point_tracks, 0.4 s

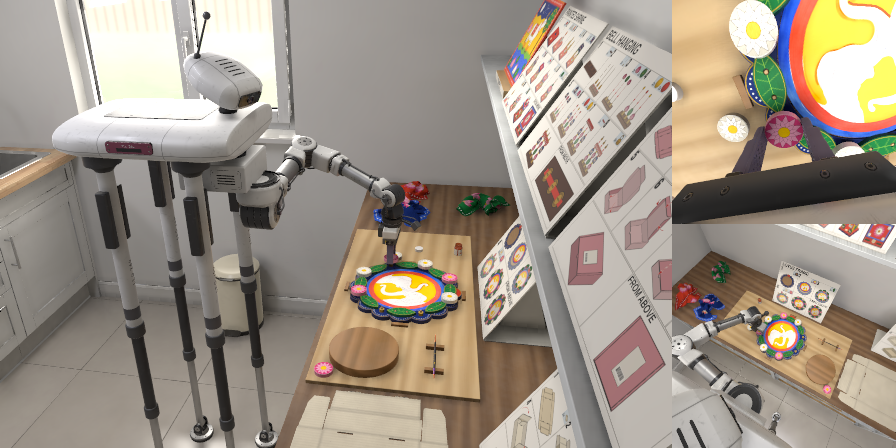R 189 111 1957, 2 90 43, -23 42 -88, 48. Base. Camera 1005, -2 -90 -43
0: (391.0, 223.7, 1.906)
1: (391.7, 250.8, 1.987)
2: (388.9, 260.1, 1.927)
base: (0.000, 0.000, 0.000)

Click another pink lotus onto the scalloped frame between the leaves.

0: (391.4, 227.8, 1.911)
1: (391.6, 255.2, 1.988)
2: (389.2, 263.3, 1.937)
